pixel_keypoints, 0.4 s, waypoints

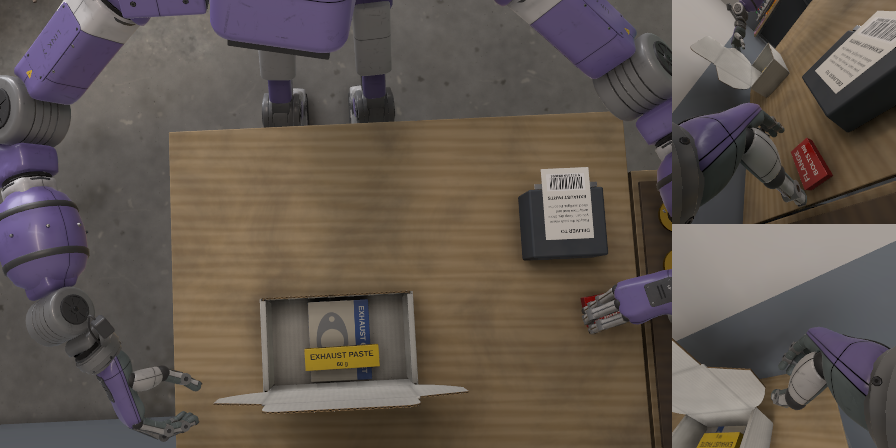R -211 258 1080, 84 16 51, -12 99 -10, 32, tips 15 23 124, 21 70 125, 4 70 125, -13 71 122. L 450 129 1169, 5 36 93, 98 -18 2, 95, tips 15 8 124, 21 -101 126, 4 -102 125, -12 -103 121. Base. Camera 2057, -1 -10 -99

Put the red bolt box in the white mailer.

R272760500357735500352794500t500500500i500500500m500500500r500500500 L796591540804613536740631537t500491502i500501501m500503501r500502500 B500500500
